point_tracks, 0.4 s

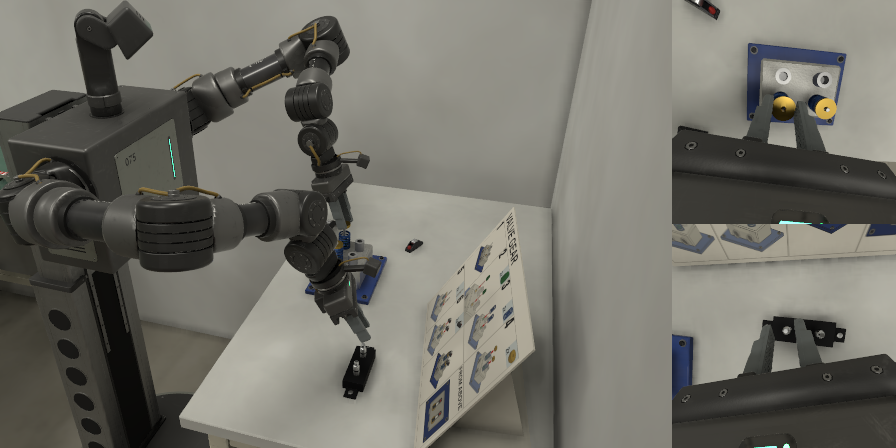R 51 199 1139, 45 77 46, 2 50 -86, 26. L 20 -8 1400, 28 89 37, -42 46 -79, 26. Base. Camera 830, 0 -87 -50
0: (333.1, 282.3, 1.084)
1: (361.3, 320.3, 1.159)
2: (362.6, 336.1, 1.119)
10: (328.7, 172.4, 1.357)
11: (339.5, 224.2, 1.382)
12: (347.5, 215.2, 1.419)
base: (0.000, 0.000, 0.000)

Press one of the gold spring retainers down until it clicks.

0: (333.1, 282.3, 1.084)
1: (361.4, 320.2, 1.159)
2: (362.7, 336.0, 1.119)
10: (328.8, 174.6, 1.360)
11: (341.9, 223.7, 1.396)
12: (345.4, 219.8, 1.412)
